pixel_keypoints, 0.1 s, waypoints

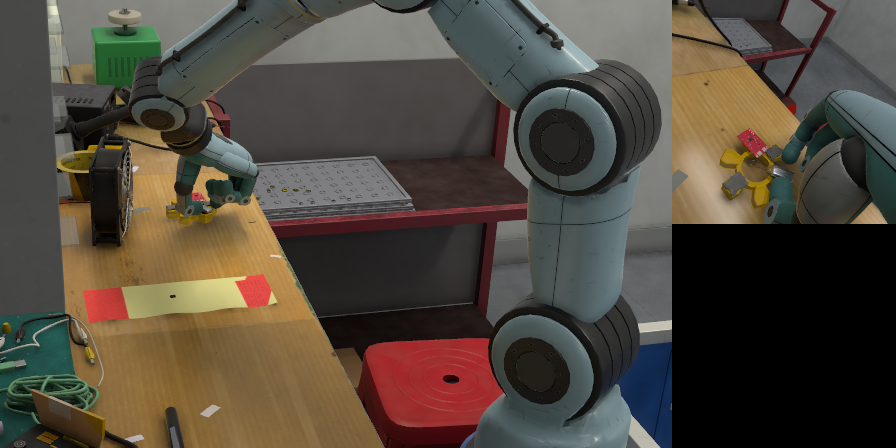R -189 -17 1640, -18 83 53, 70 -27 66, 7, tips 21 37 128, 21 74 130, 8 51 87, -12 48 76, -26 48 67. Camera 690, 5 -91 -42

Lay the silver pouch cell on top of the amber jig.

R381339491363451491378444491t500501500i500500500m500500502r500500502l501500502
